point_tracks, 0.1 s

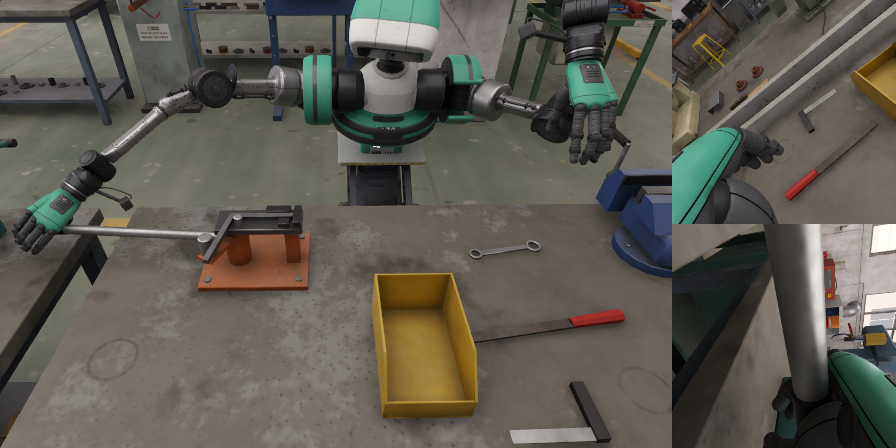R -684 47 981, -70 64 32, 2 47 -88, 20, tips 15 30 124, 21 65 125, 4 65 125, -12 65 122, -27 68 109. L 421 -154 789, 0 77 63, -2 -63 77, 96, tips 15 12 123, 21 -106 124, 4 -106 125, -13 -107 122, -28 -104 102. Camera 707, 0 -77 -64
0: (63.3, 209.5, 0.943)
1: (42.6, 239.1, 0.999)
2: (32.3, 247.9, 0.964)
3: (0.015, 0.030, 0.124)
4: (0.021, 0.065, 0.125)
5: (0.004, 0.065, 0.125)
6: (-0.012, 0.065, 0.122)
7: (-0.027, 0.068, 0.109)
10: (587.4, 75.2, 0.713)
11: (550.1, 125.4, 0.834)
12: (577.2, 155.7, 0.744)
13: (0.015, 0.012, 0.123)
14: (0.021, -0.106, 0.124)
15: (0.004, -0.106, 0.125)
16: (-0.013, -0.107, 0.122)
17: (-0.028, -0.104, 0.102)

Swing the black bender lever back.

0: (62.8, 213.5, 0.934)
1: (42.1, 242.1, 0.992)
2: (31.8, 250.9, 0.958)
3: (0.017, 0.032, 0.124)
4: (0.021, 0.064, 0.125)
7: (-0.027, 0.067, 0.109)
10: (587.9, 77.0, 0.711)
11: (550.4, 126.9, 0.832)
12: (577.6, 157.6, 0.742)
